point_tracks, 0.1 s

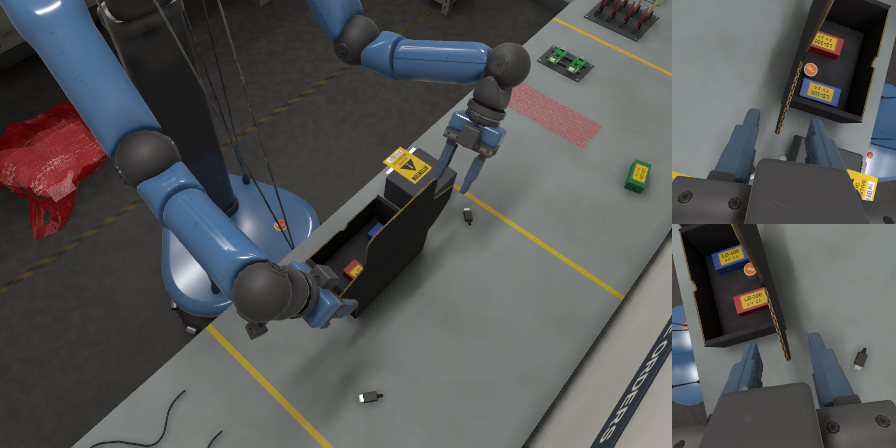R 2 118 852, 43 14 89, 65 64 -42, 46. L 222 -84 980, -32 83 45, -82 -48 31, 46. Base. Camera 1774, 0 -54 -84
0: (301.0, 293.1, 0.745)
1: (323.7, 280.9, 0.865)
2: (349.7, 308.7, 0.838)
10: (479.5, 120.7, 0.926)
11: (436.3, 171.2, 0.991)
12: (467.0, 186.9, 0.970)
base: (0.000, 0.000, 0.000)

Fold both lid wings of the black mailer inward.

0: (309.1, 294.8, 0.756)
1: (327.2, 281.5, 0.877)
2: (355.2, 306.9, 0.852)
10: (479.6, 128.9, 0.931)
11: (434.7, 176.2, 0.999)
12: (463.6, 193.8, 0.976)
